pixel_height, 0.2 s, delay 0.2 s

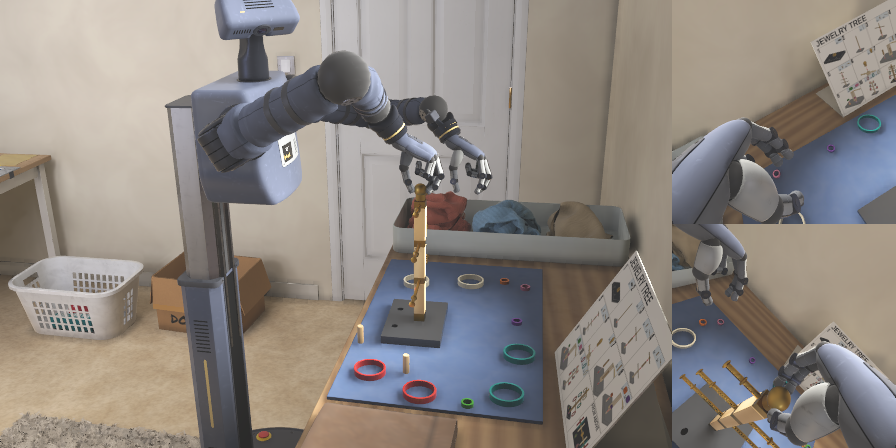R 173 523 1619, -1 100 1, 100 1 -1, 23, tips 15 28 124, 24 67 125, 7 66 125, -10 42 56, -22 42 51. L 311 581 1779, -10 96 -28, -94 0 33, 38, tips 15 -21 125, 24 -73 126, 6 -73 125, -10 -40 66, -22 -39 60. Base. Camera 892, -1 35 94, 100 4 0

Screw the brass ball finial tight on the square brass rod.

R419186370499600500485t502511497i499496499m500494498r500499500l500500500 L467187311500500500501t500500500i500499500m500500500r500500500l500500500 B500500500
